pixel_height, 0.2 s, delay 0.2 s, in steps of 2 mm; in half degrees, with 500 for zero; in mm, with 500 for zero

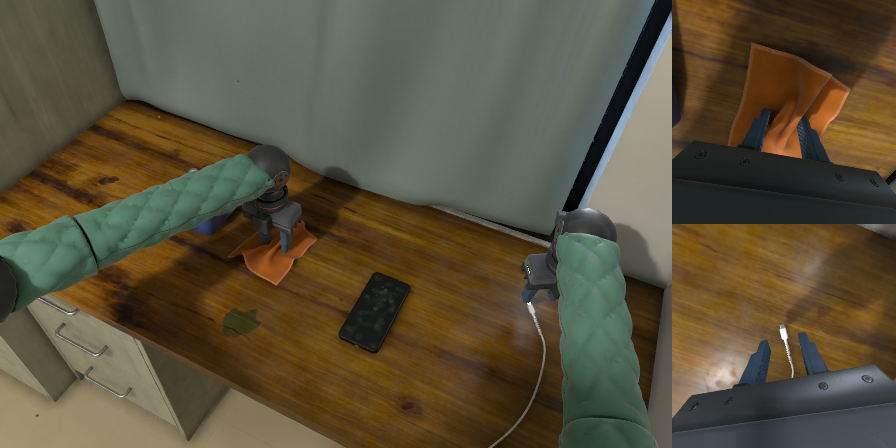R 388 845 600, -1 98 17, 100 0 8, 40. L -119 888 761, 0 100 1, 89 0 -45, 39. Camera 1638, 1 74 68, 100 -1 0

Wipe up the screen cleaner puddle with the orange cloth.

R539294396 L274243373500500500480
